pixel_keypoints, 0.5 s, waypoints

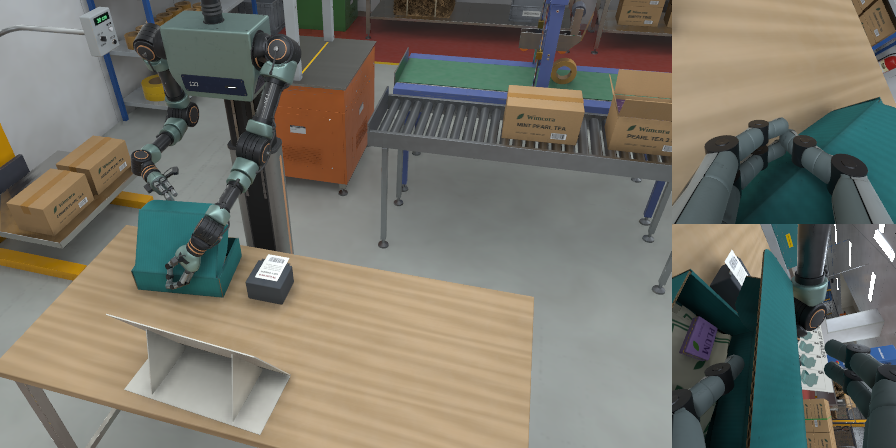R -526 -68 1827, 64 61 -47, -8 -55 -83, 75, tips 0 -46 145, 12 45 146, -12 46 147. L -526 187 1778, -60 71 37, -67 -70 25, 0, tips 0 4 145, 12 -4 147, -12 -4 147. Base. Camera 1297, -4 -78 -62

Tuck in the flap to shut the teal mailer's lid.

R326439513345479501339451511t500500500i500499500m500500500 L355548504334583504338590504t500499500i500502499m500502499
